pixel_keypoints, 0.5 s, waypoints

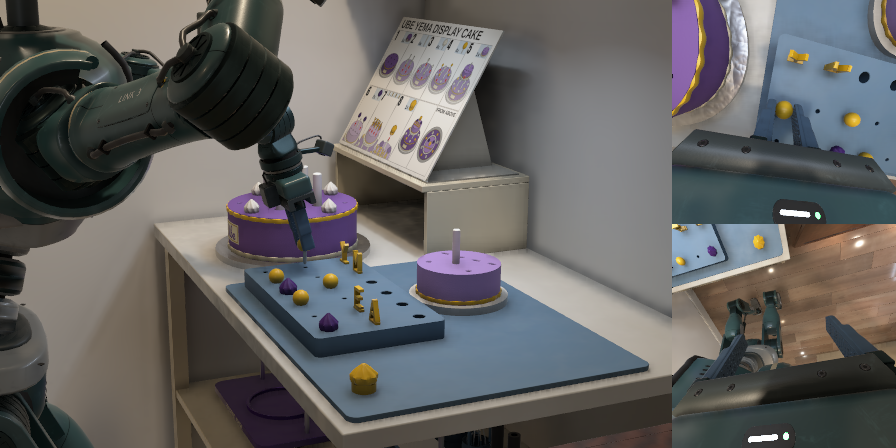R -101 -117 1161, 1 97 26, 36 24 -90, 110. L -53 27 1764, 25 91 34, 36 24 -90, 23. Base. Camera 557, -1 -97 -26

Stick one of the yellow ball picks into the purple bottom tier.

R404172500 L444301573464398580458395567
